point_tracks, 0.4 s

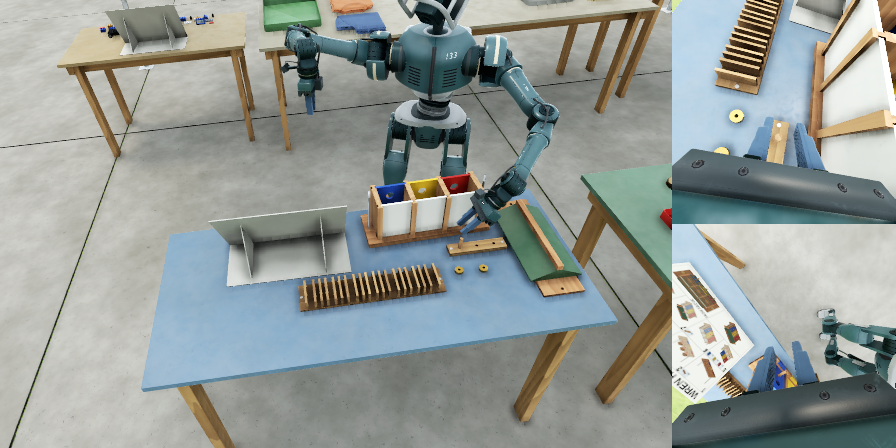R -85 -396 1583, 5 72 69, 21 -68 70, 24. L 418 8 1518, -60 62 50, -12 -69 71, 30. Base. Camera 1203, -5 -72 -69
0: (307.2, 74.6, 1.500)
1: (308.7, 110.9, 1.567)
2: (311.8, 104.4, 1.598)
10: (490.1, 201.7, 1.458)
11: (459.7, 220.2, 1.536)
12: (464.6, 230.7, 1.500)
base: (0.000, 0.000, 0.000)

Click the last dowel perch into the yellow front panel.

10: (485.9, 218.3, 1.508)
11: (456.8, 235.4, 1.586)
12: (461.4, 245.9, 1.551)
